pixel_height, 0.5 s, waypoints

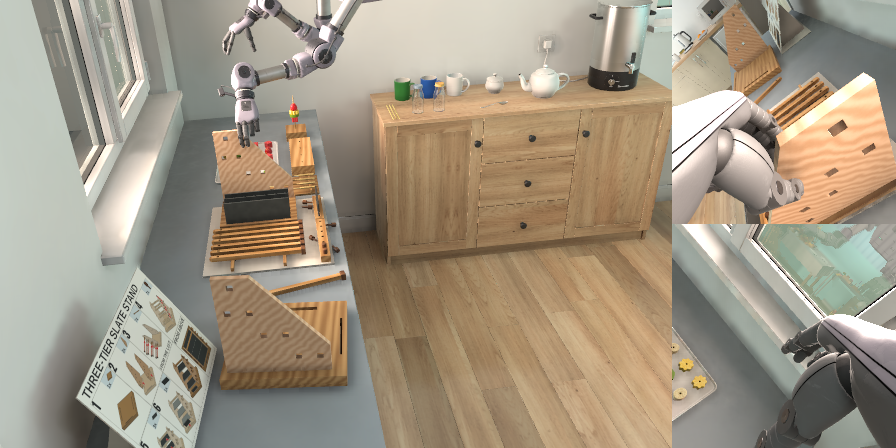R -439 687 2685, -8 100 -2, -90 -8 -43, 96, tips 15 -12 123, 26 105 124, 5 106 125, -16 106 122, -40 102 103. L -357 823 2023, 0 100 0, -9 0 100, 25, tips 15 -27 124, 22 -67 126, 5 -66 125, -11 -40 66, -27 -38 60. Base. Camera 1083, -3 50 87, 100 6 0

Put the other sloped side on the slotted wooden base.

Rt500500500i500500500r500500500 L244140259500500500490t500495500i499506500m500505500r500500500l500499499 B500500500
